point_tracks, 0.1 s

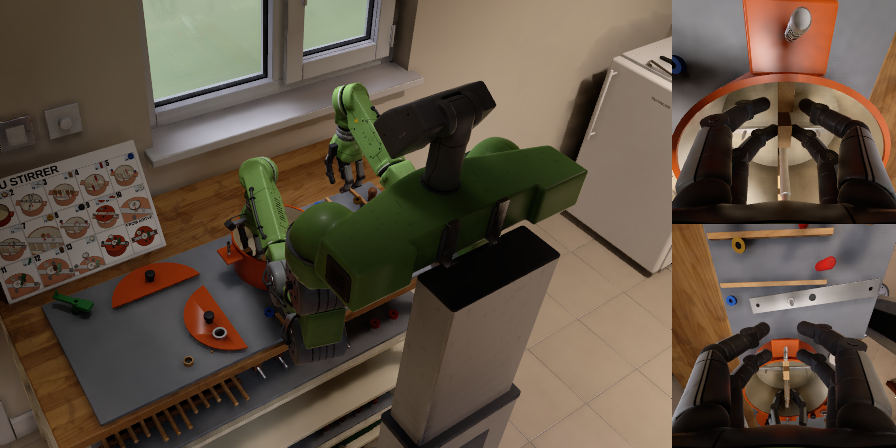R 20 -113 1910, -7 75 65, 56 57 -60, 30, tips 18 -23 147, 18 23 147, -18 23 146, -18 -23 147. L -207 64 1860, -10 72 68, -56 -61 56, 31, tips 18 23 146, 18 -23 147, -18 -13 148, -18 14 149. Base. Camera 1367, 7 -75 -65
0: (345.9, 143.9, 1.832)
1: (337.1, 176.0, 1.925)
2: (347.6, 185.9, 1.896)
3: (0.018, -0.023, 0.147)
4: (0.018, 0.023, 0.147)
5: (-0.018, 0.023, 0.146)
6: (-0.018, -0.023, 0.147)
10: (256.5, 214.0, 1.778)
11: (250.6, 241.7, 1.874)
12: (260.4, 253.9, 1.845)
13: (0.018, 0.023, 0.146)
14: (0.018, -0.023, 0.147)
15: (-0.018, -0.013, 0.148)
16: (-0.018, 0.014, 0.149)
base: (0.000, 0.000, 0.000)

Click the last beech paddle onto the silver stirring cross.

0: (345.7, 143.9, 1.832)
1: (337.0, 176.0, 1.926)
2: (347.5, 185.8, 1.896)
10: (256.1, 213.3, 1.778)
11: (250.2, 241.2, 1.873)
12: (260.0, 253.4, 1.845)
14: (0.018, -0.024, 0.146)
15: (-0.018, 0.000, 0.143)
16: (-0.018, 0.000, 0.144)
